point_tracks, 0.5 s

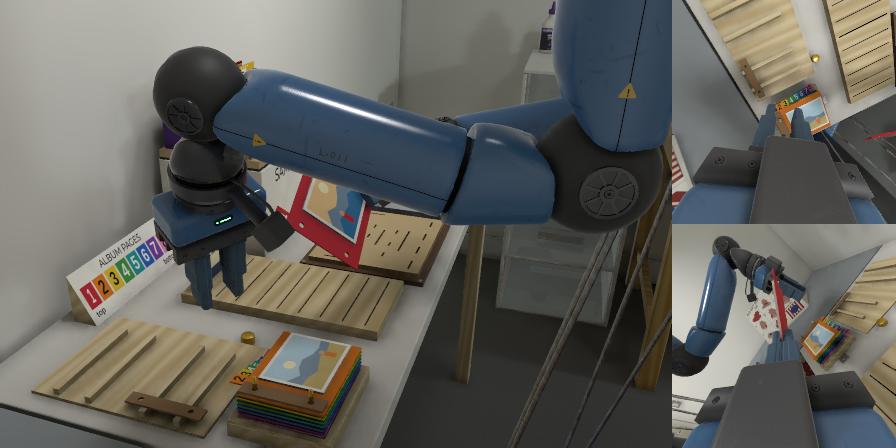R 38 -34 817, -55 38 -75, -61 43 67, 4. L -122 64 683, -6 76 65, 81 -34 47, 25. Base. Camera 509, 0 -91 -42
0: (411.1, 164.7, 0.907)
1: (372.1, 190.8, 0.810)
2: (359.8, 199.6, 0.825)
10: (208.6, 193.6, 0.606)
11: (235.6, 277.2, 0.694)
12: (196.7, 294.0, 0.673)
base: (0.000, 0.000, 0.000)

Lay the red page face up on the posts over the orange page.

0: (440.0, 195.8, 0.855)
1: (386.9, 224.4, 0.768)
2: (380.5, 235.6, 0.782)
10: (217.7, 204.9, 0.608)
11: (238.0, 297.2, 0.687)
12: (207.7, 319.3, 0.655)
